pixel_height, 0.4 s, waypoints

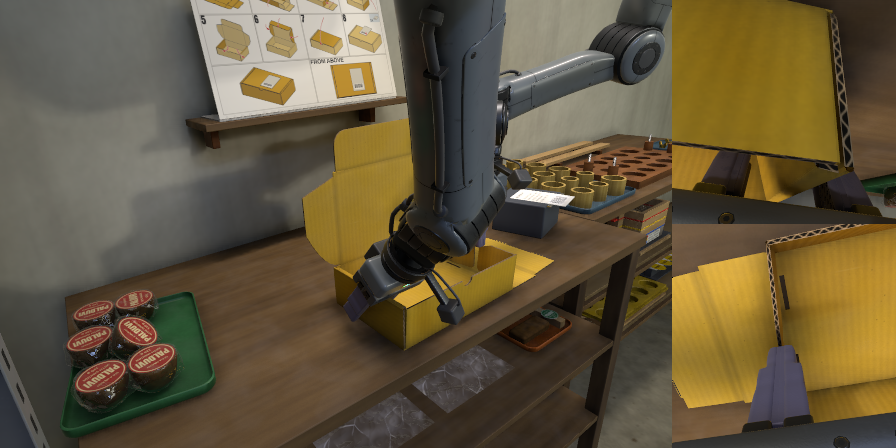R 235 321 705, 0 100 0, -82 -1 -57, 0. L 24 356 561, -38 79 48, -81 -3 -59, 46. Base. Camera 390, -2 36 93, 100 7 0

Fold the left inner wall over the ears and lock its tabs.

R476242059500500500500 L366303034500499501460 B500500500
